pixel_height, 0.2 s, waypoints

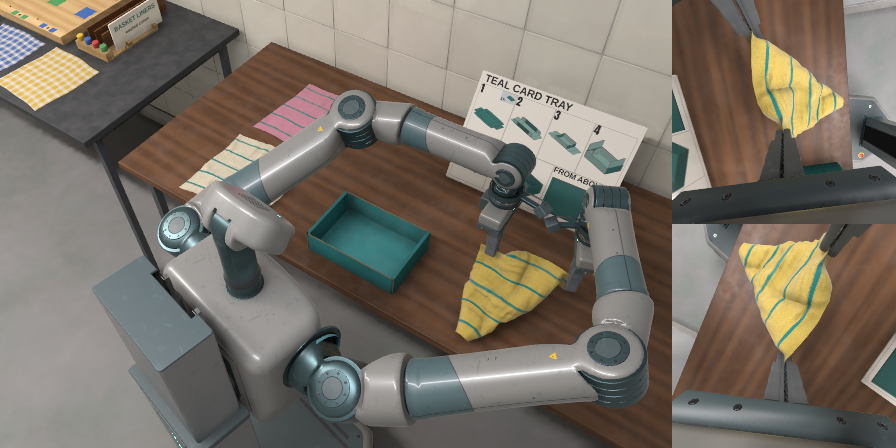R 469 1136 764, 0 100 0, 26 0 97, 2. L 307 1112 847, 0 100 0, -58 0 -81, 2. Base. Camera 1257, -3 77 64, 100 4 0

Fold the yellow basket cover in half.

R579292133500528500503 L491248145500500501503 B500500500
